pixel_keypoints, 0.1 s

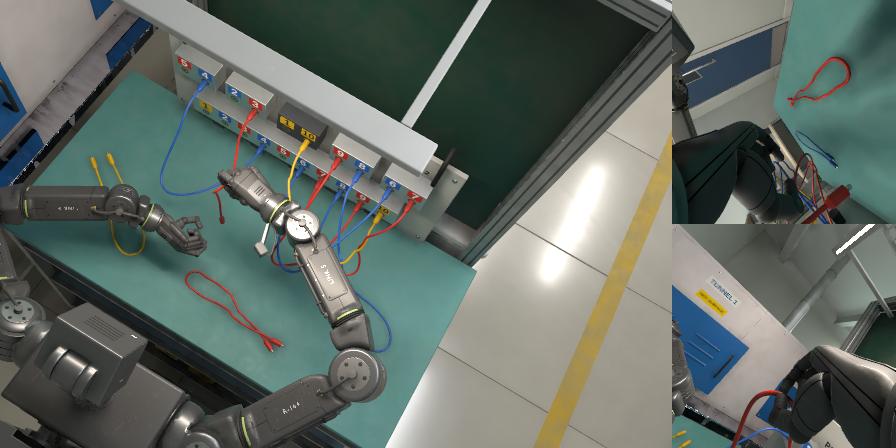R -226 -83 1429, -66 -20 72, -41 -72 -57, 0, tips 16 30 90, 16 44 93, 6 38 53, -9 36 47, -18 35 43. L -300 22 1640, 82 -16 55, -28 -95 14, 14, tips 14 -21 91, 15 -58 91, 6 -36 62, -8 -34 55, -18 -33 50. Base. Camera 1710, 13 -37 -92

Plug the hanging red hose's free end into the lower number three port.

R422452500t500507497i502491494r500500500l501499501 L320526500368500500372525500t500500500i500500500m500500499r500500500l500500500 B500500500
